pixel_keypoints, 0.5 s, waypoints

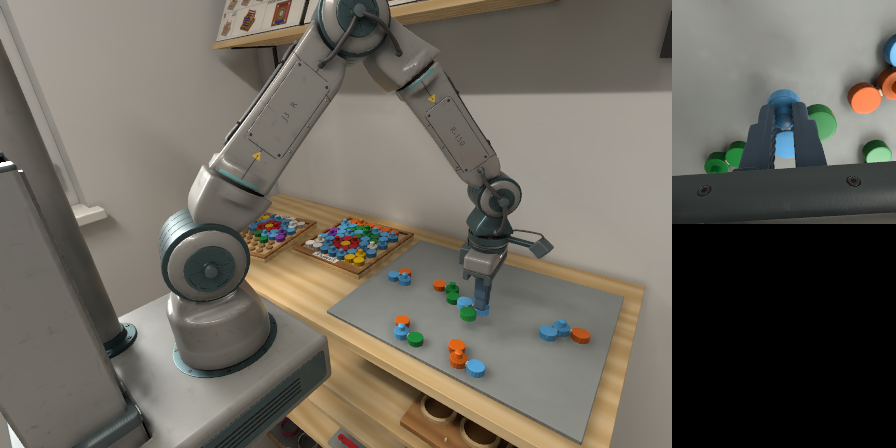R 285 149 698, 8 91 41, -61 37 -70, 13. Base. Camera 524, -9 -91 -41

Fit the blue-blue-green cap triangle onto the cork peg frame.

R554490678555558660556564670 B500500500
